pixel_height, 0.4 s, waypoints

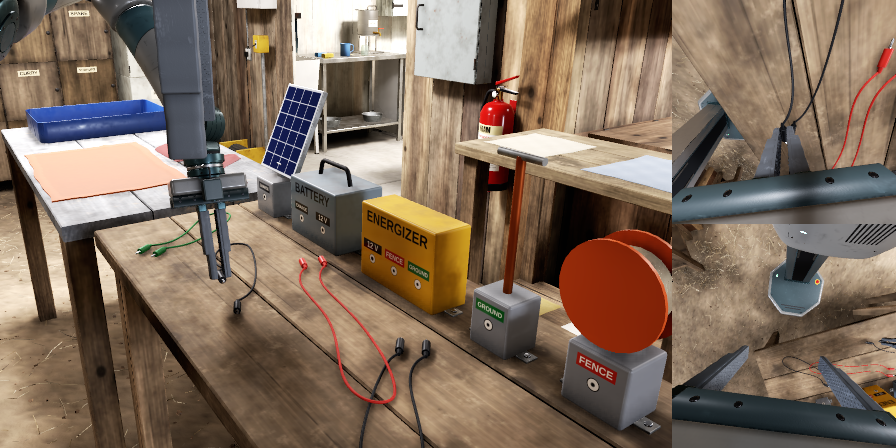R -110 89 467, 0 100 0, -14 0 99, 128. L -203 444 959, 13 94 -32, 92 0 39, 11. Base. Camera 505, 0 35 94, 100 0 0

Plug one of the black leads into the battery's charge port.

R191119417500500500500 L237242077500437500489 B500500500
